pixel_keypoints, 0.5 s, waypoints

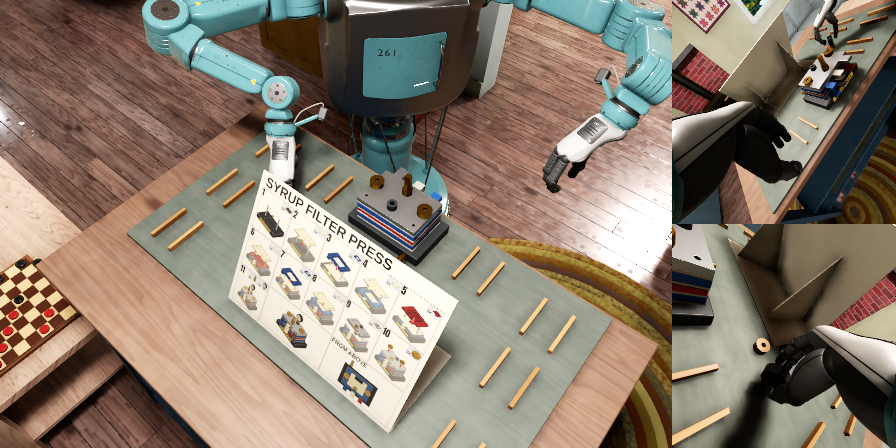R -103 -66 1247, 3 61 79, -12 79 -61, 33, tips 15 23 125, 24 71 125, 7 70 125. L 425 -87 1064, 3 61 79, 87 -41 28, 34, tips 15 -22 124, 21 -71 125, 4 -71 125. Base. Camera 1012, -3 -61 -79

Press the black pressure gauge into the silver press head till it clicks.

R447396500454445497451465503t500506500i500494500m500493500 L744359500736420501712439499t500500500i500500500m500500500 B500500500
